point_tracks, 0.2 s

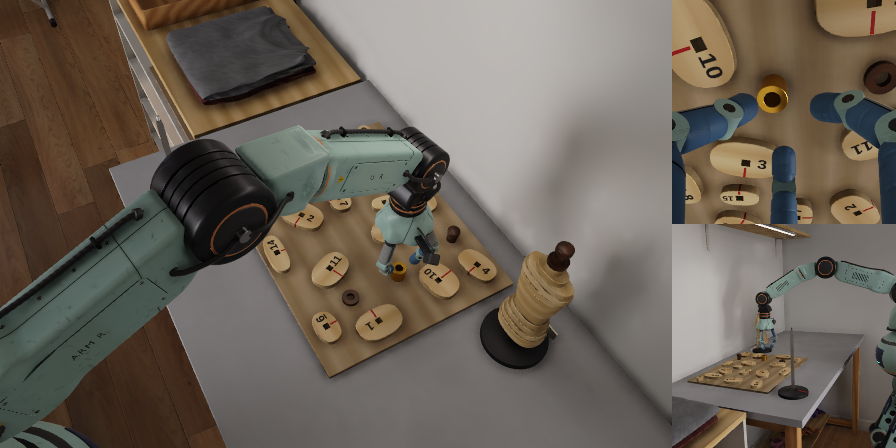R 112 58 1053, -1 60 80, -99 -10 6, 40, tips 0 -28 147, 24 14 147, -24 14 147. Base. Camera 961, 2 -60 -80
0: (404.6, 214.3, 0.957)
1: (414.0, 257.1, 1.051)
2: (380.6, 253.5, 1.055)
3: (0.000, -0.028, 0.147)
4: (0.024, 0.014, 0.147)
5: (-0.024, 0.014, 0.147)
base: (0.000, 0.000, 0.000)

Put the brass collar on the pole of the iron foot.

0: (403.5, 218.0, 0.964)
1: (413.0, 260.2, 1.058)
2: (379.8, 256.6, 1.062)
